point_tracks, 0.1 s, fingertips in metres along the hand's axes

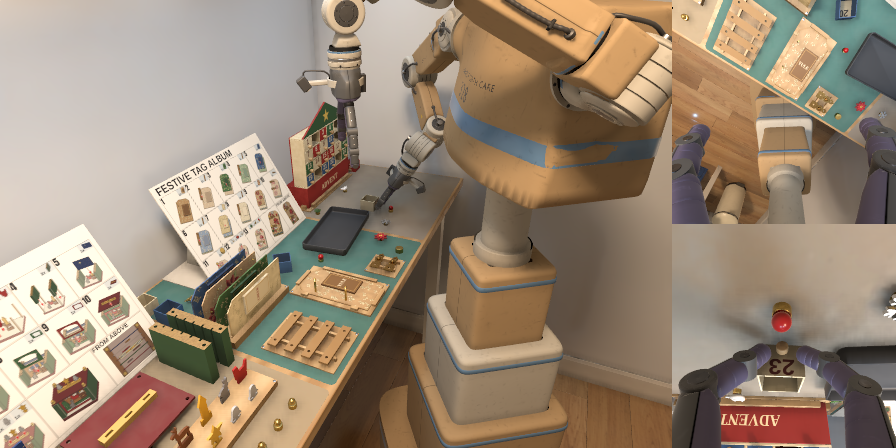R 144 -66 1429, -40 65 64, -47 46 -76, 21, tips 0 -20 146, 0 18 146. L 23 -149 867, 5 87 49, -14 -48 86, 126, tips 0 75 146, 0 -74 147. Base. Camera 679, -5 -87 -49
0: (399.1, 175.1, 1.352)
1: (382.8, 199.6, 1.445)
2: (377.7, 205.1, 1.414)
3 thumb: (0.000, -0.020, 0.146)
4 index: (0.000, 0.018, 0.146)
10: (344.4, 81.8, 0.808)
11: (340.9, 133.8, 0.930)
12: (353.5, 159.3, 0.804)
13 thumb: (0.000, 0.075, 0.146)
14 index: (0.000, -0.074, 0.147)
base: (0.000, 0.000, 0.000)

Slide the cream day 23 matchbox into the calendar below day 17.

0: (397.3, 177.3, 1.359)
1: (381.0, 202.3, 1.448)
2: (376.9, 206.8, 1.423)
3 thumb: (0.000, -0.015, 0.146)
4 index: (0.000, 0.014, 0.146)
